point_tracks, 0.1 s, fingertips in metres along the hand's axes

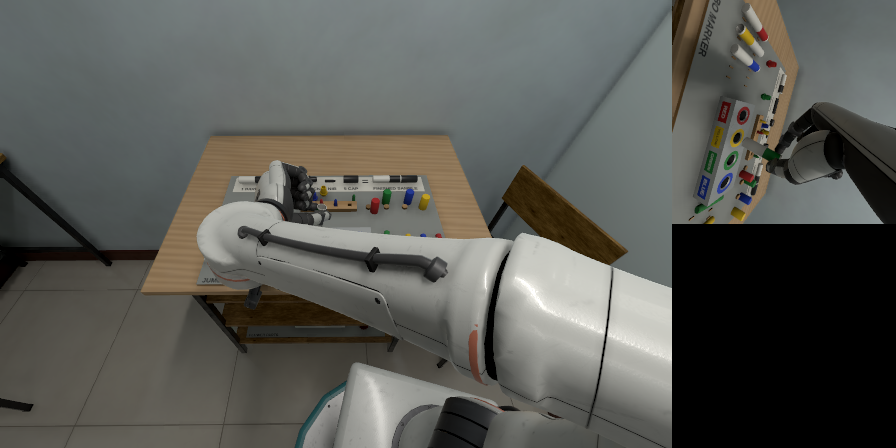R -39 -36 619, 65 -5 76, -67 -50 55, 0, tips 32 48 179, 30 84 178, 8 51 103, -13 47 96, -28 48 88. Camera 1435, 0 -63 -77
0: (270.3, 206.4, 0.528)
1: (319.7, 208.3, 0.613)
2: (313.7, 203.9, 0.624)
3 thumb: (0.032, 0.048, 0.179)
4 index: (0.030, 0.084, 0.178)
5 middle: (0.008, 0.051, 0.103)
6 ring: (-0.013, 0.047, 0.096)
7 little: (-0.028, 0.048, 0.088)

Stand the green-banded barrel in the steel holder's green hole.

0: (276.9, 215.2, 0.540)
1: (328.8, 211.4, 0.614)
2: (323.4, 206.3, 0.625)
3 thumb: (0.033, 0.057, 0.177)
4 index: (0.029, 0.074, 0.175)
6 ring: (-0.014, 0.047, 0.095)
7 little: (-0.026, 0.048, 0.088)
